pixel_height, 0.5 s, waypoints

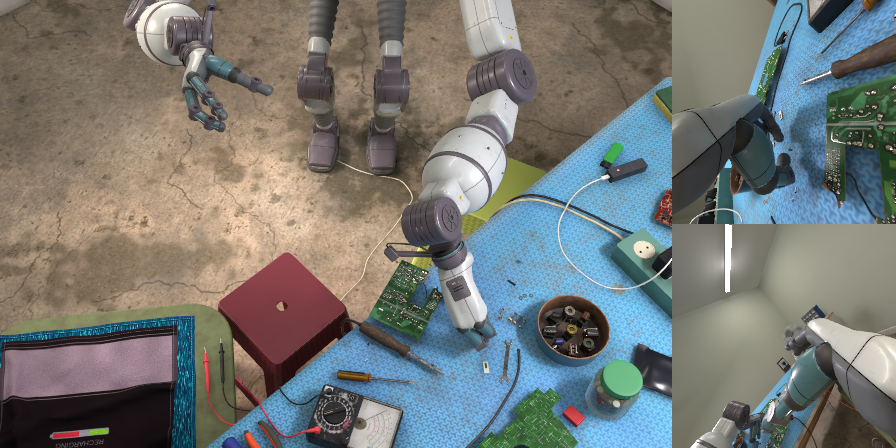R -173 1111 1036, 81 10 -57, -52 -31 -79, 119, tips 21 -14 152, 30 130 154, 6 130 155. L 279 1380 715, 45 89 11, -23 -1 97, 12, tips 24 -35 133, 26 -81 135, 8 -54 93. Camera 1397, 0 83 56, 100 0 0

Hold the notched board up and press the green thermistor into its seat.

R277140259490456556500t500500500i500500500m500500500 L477318014485500565501t500500500i500500500m500500500
